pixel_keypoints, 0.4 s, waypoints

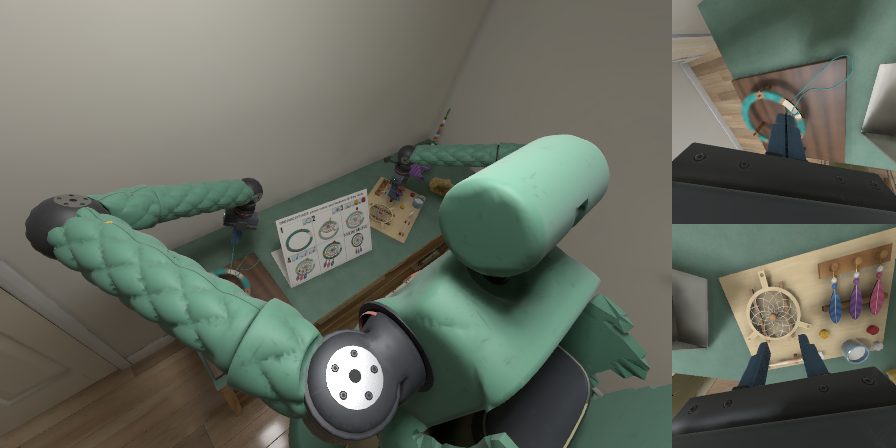R 271 -160 1448, -16 63 76, 47 -62 62, 41. L -362 58 1090, -38 79 48, 88 15 44, 1. Base. Camera 1130, 16 -63 -76

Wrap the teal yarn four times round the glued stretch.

R564420501 L418460520408504504400498503 B500500500
